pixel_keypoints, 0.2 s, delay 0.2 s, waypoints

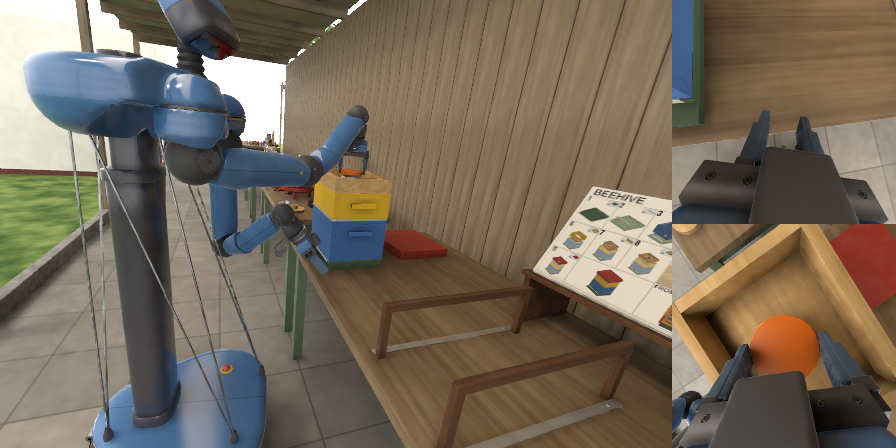R 65 -220 1261, -6 74 67, 99 11 -3, 86. L -43 144 1057, 57 78 27, 6 29 -95, 36. Base. Camera 1227, 9 -95 -29

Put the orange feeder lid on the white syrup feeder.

R518383504503422504526426504 L465522499487567499486557499 B500500500
